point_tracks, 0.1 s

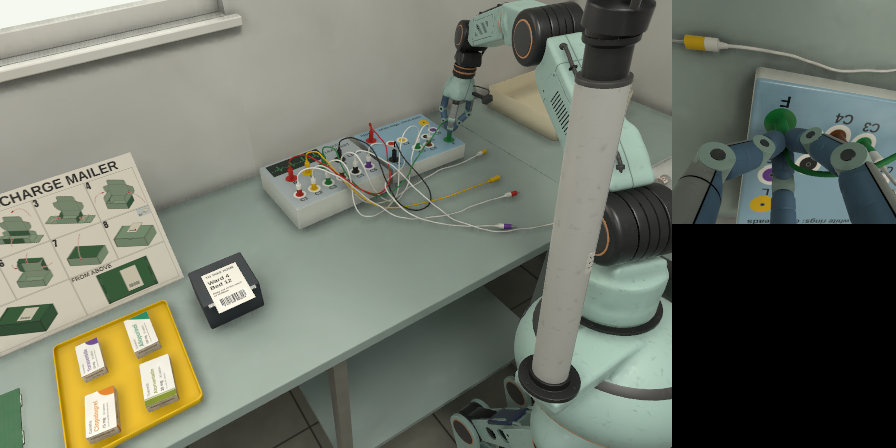R 329 -280 1347, -7 78 62, -98 5 -18, 1, tips 0 -7 147, 8 4 148, -8 4 148. Base. Camera 785, -6 -75 -65
0: (459.8, 84.7, 1.273)
1: (453.5, 125.1, 1.349)
2: (446.5, 125.2, 1.345)
3: (0.000, -0.007, 0.147)
4: (0.008, 0.004, 0.148)
5: (-0.008, 0.004, 0.148)
base: (0.000, 0.000, 0.000)

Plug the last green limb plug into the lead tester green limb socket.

0: (459.6, 83.6, 1.271)
1: (454.9, 124.1, 1.348)
2: (444.7, 124.3, 1.342)
3: (0.000, -0.016, 0.147)
4: (0.014, 0.008, 0.147)
5: (-0.014, 0.008, 0.147)
